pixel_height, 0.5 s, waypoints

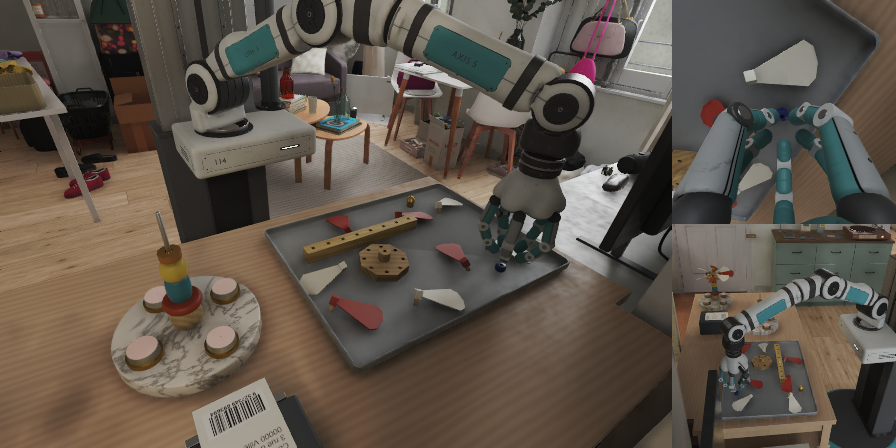R 318 375 498, 0 100 -1, 1 -1 -100, 29, tips 0 -22 147, 21 -7 147, 13 18 147, -13 18 147, -21 -7 147. Base. Camera 431, 2 56 83, 100 -3 0

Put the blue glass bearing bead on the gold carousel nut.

R500263018501500500499t500500500i500500500m499500499r500500500l500500500
